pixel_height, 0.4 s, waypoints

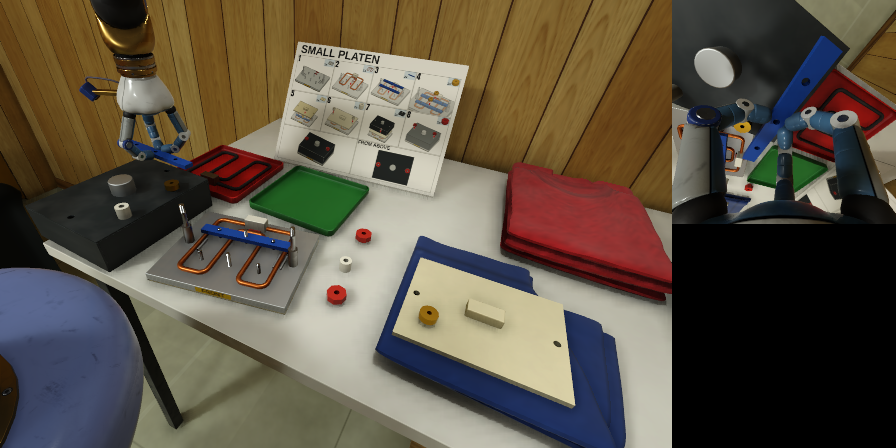R -322 310 612, 0 100 1, 43 -1 90, 13, tips 0 -23 132, 6 7 132, -9 7 131. Camera 416, 4 60 80, 100 -7 0

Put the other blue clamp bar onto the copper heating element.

R175160128499492499487t500506497i497492496m501496498
